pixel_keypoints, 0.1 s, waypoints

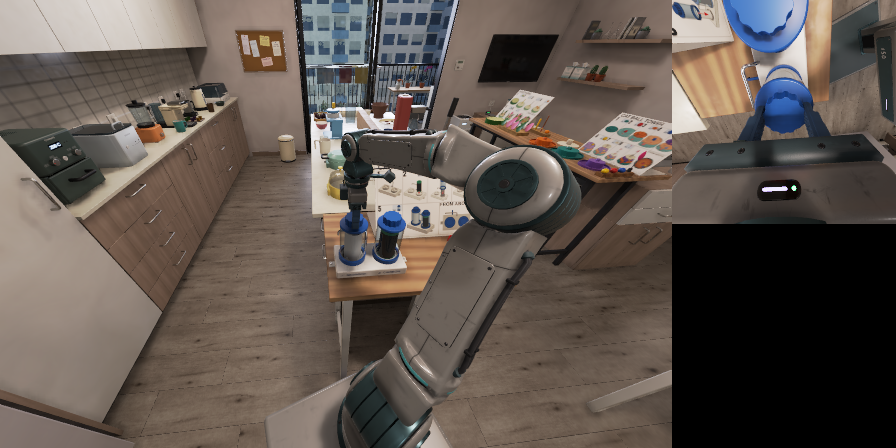R 56 -16 684, 1 78 63, 2 63 -78, 53. Base. Camera 622, 0 -78 -63

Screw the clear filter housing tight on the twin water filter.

R519439501523484488511499517 B501500500
